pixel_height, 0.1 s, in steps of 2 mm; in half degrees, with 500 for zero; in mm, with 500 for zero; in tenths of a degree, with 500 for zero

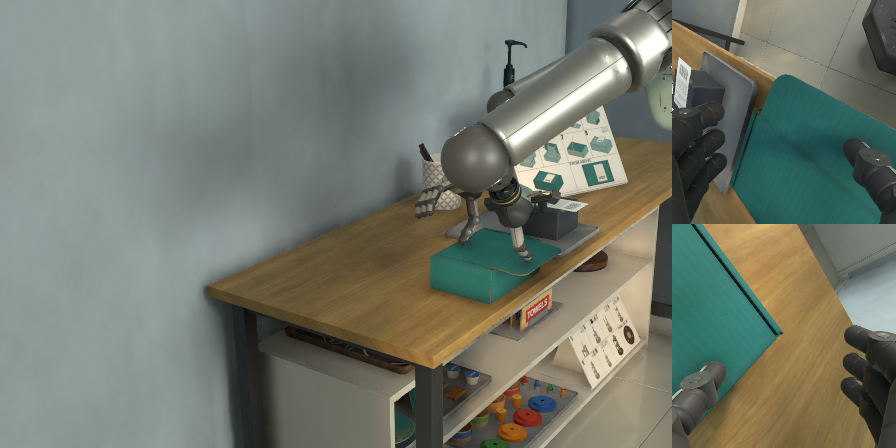R 210 591 1729, -47 67 -58, -76 -64 -13, 92, tips 0 -56 145, 23 54 147, 0 54 147, -23 54 147. L 378 594 1665, 44 72 53, -24 67 -70, 93, tips 0 56 144, 23 -54 147, 0 -54 147, -23 -54 147. Base. Camera 1473, -1 32 95, 100 4 0

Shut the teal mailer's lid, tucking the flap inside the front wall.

R444227436500500500501t500499500i500500500m500500500r500500500 L533236435503501498502t500502500i500500500m500500500r500500500 B500500500
